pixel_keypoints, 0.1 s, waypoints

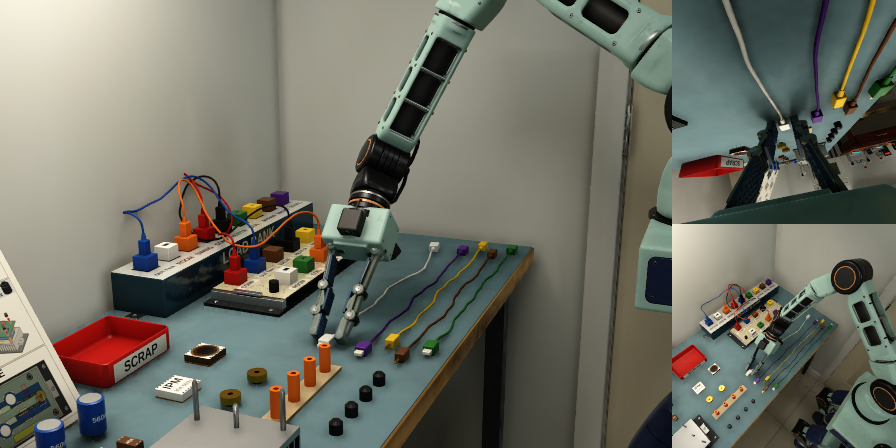R -6 144 1192, -28 86 -43, 91 9 -41, 26. Base. Camera 479, -1 -96 -27

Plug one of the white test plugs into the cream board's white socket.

R518542498488652494502655503 B501499500
